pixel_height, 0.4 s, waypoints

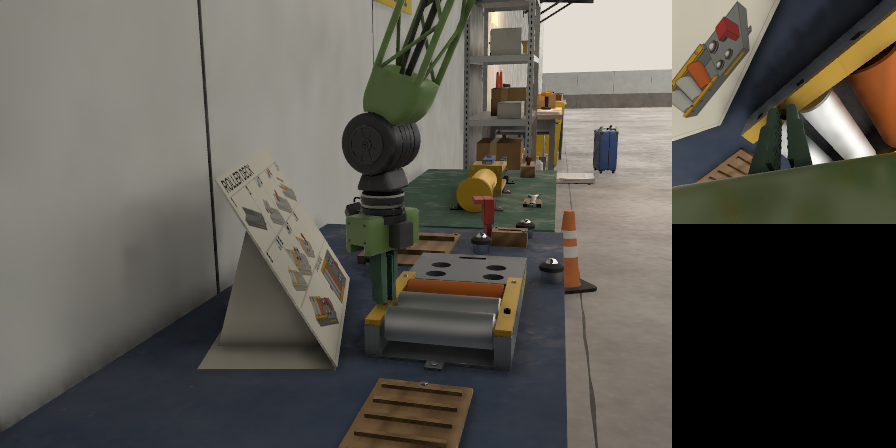R 63 327 968, 0 100 0, 71 0 71, 9. Base. Camera 384, -1 21 98, 100 3 0

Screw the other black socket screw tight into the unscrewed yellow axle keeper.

R384302057500532500497 B500500500
